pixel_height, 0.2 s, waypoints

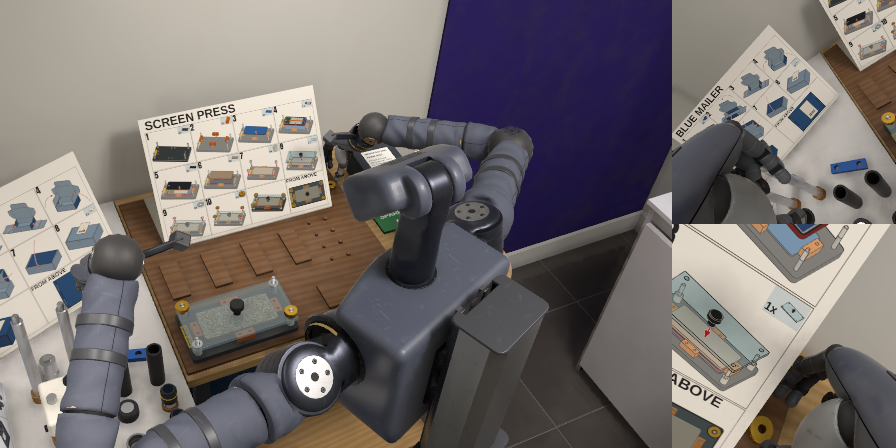R 83 1242 1518, -12 99 -6, -43 0 90, 38, tips 15 20 124, 23 73 125, 6 73 125, -10 40 66, -22 39 59. L -286 990 846, 0 100 0, 54 0 -84, 14, tips 15 -27 124, 15 -67 125, 6 -43 74, -10 -40 66, -21 -39 60. Base. Camera 1311, 5 68 73, 100 -7 0

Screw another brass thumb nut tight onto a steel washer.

R330177043495500513499t500500500i500500500m500500500r500500499l500500500 L115299321t500500500i500500500m500500500l501500500 B500500500
